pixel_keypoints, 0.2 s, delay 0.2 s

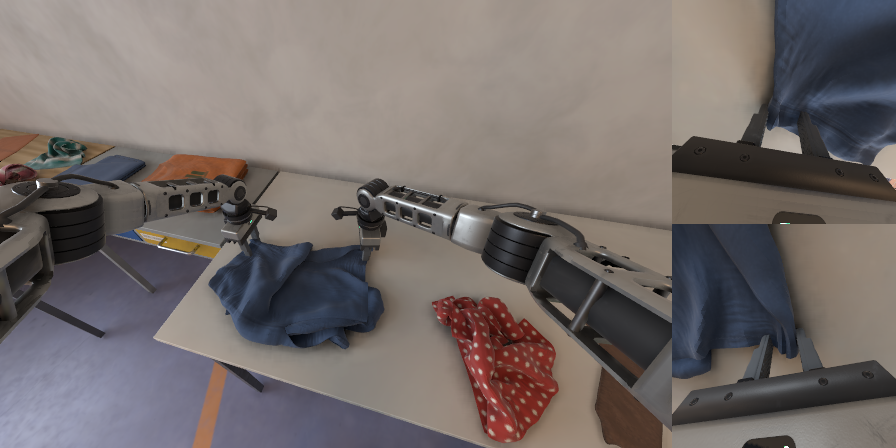R 86 79 676, 0 70 72, 0 -72 70, 33. L -249 66 689, 0 70 72, -25 69 -68, 40. Base. Head 0 46. Camera 1355, 0 -70 -72

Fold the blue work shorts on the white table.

R532497503529548509527530498 L404489502412540510420523494 B500500500
